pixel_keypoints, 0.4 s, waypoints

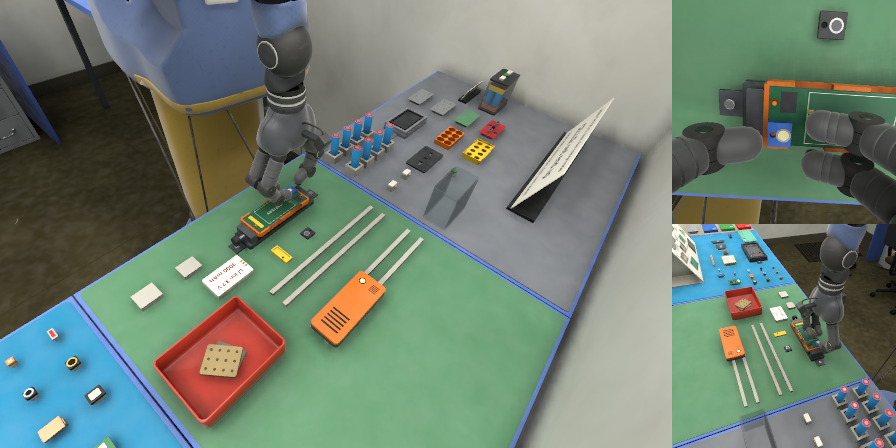R -89 -69 695, -7 67 74, -65 54 -54, 27, tips 0 -26 158, 15 23 161, -15 23 161. Camera 1325, 8 -66 -75

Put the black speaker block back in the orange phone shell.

R465388441475458451454480443t500500500i500500500m500500500
